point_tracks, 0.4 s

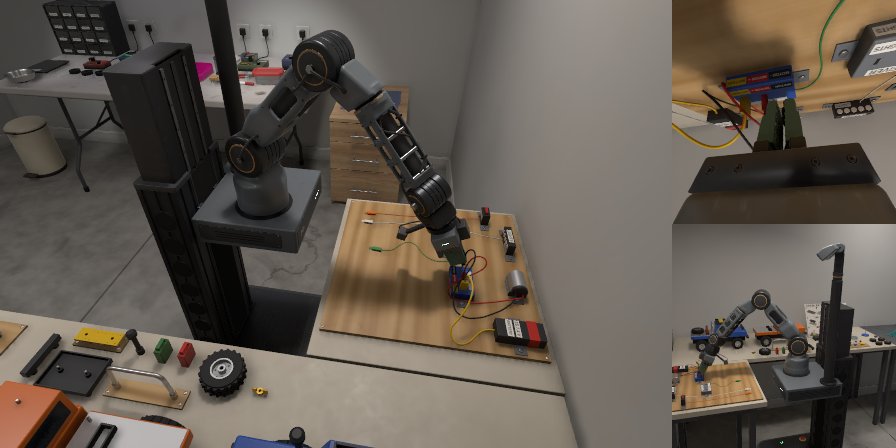R 281 77 921, 46 74 49, 18 -62 76, 7. Base. Camera 707, -1 -78 -63
0: (438.5, 217.6, 0.862)
1: (456.2, 260.0, 0.911)
2: (455.6, 252.0, 0.932)
base: (0.000, 0.000, 0.000)

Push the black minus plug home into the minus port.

0: (438.2, 218.5, 0.865)
1: (455.9, 259.9, 0.916)
2: (455.4, 254.0, 0.931)
